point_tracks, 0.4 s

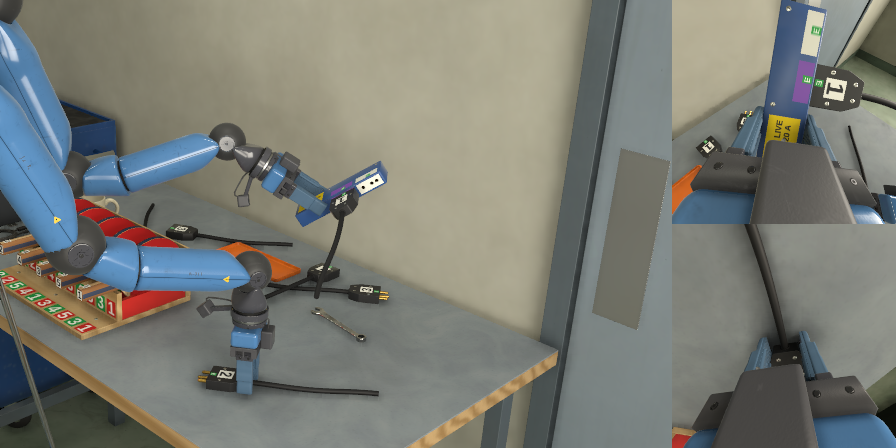R -165 292 1803, -6 93 37, -13 36 -92, 43. L -32 -48 1965, 83 52 19, -8 44 -89, 56. Base. Camera 959, 6 -93 -37
0: (248.4, 322.0, 1.758)
1: (250.3, 370.5, 1.832)
2: (243.0, 387.6, 1.774)
10: (269.7, 168.1, 1.943)
11: (317.7, 207.4, 1.931)
12: (321.1, 191.8, 1.999)
base: (0.000, 0.000, 0.000)

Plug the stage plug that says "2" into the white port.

0: (248.0, 321.7, 1.758)
1: (249.5, 371.5, 1.827)
2: (243.3, 386.0, 1.778)
10: (272.3, 141.7, 1.967)
11: (320.8, 178.7, 1.972)
12: (325.2, 158.8, 2.021)
